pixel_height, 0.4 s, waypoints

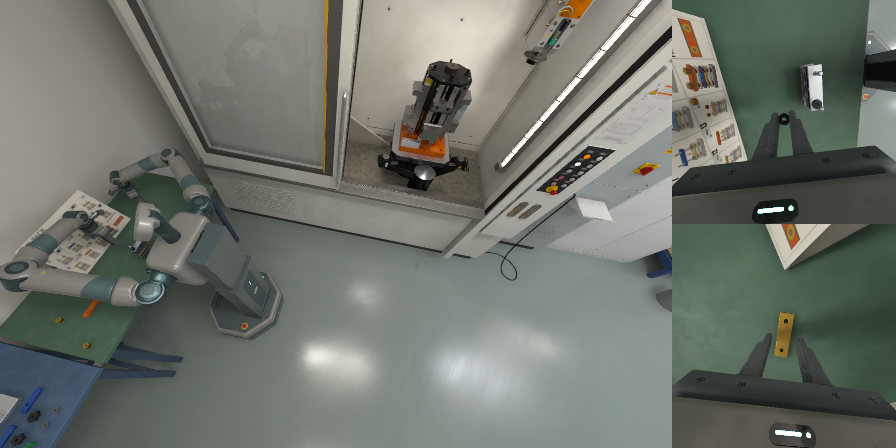R -1247 1414 991, 0 100 0, -70 0 71, 46. L -1210 1311 641, 0 100 0, 98 0 -20, 19. Base. Camera 1460, 5 85 52, 100 -5 0

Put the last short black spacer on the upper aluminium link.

R143203046 L117237157501500500492 B500500500
